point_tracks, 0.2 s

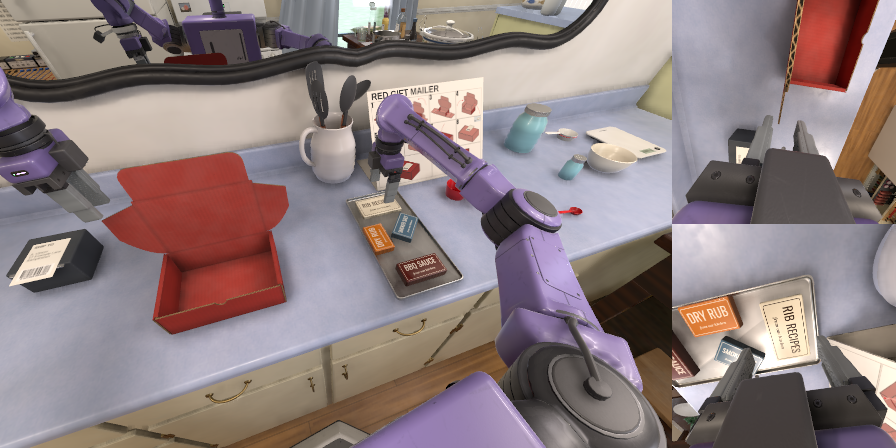R 131 -104 740, 0 69 72, -29 -69 66, 90. L -431 -31 460, 7 66 75, 27 71 -65, 32. Base. Camera 553, 0 -69 -72
0: (387.1, 148.9, 0.653)
1: (389.0, 198.7, 0.704)
2: (373.5, 175.5, 0.776)
10: (27.9, 145.8, 0.371)
11: (87.3, 215.5, 0.443)
12: (97.2, 196.1, 0.477)
base: (0.000, 0.000, 0.000)

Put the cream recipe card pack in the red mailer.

0: (387.8, 150.0, 0.655)
1: (390.0, 199.4, 0.706)
2: (373.7, 176.3, 0.778)
10: (27.9, 144.2, 0.371)
11: (86.7, 214.2, 0.444)
12: (96.9, 194.7, 0.478)
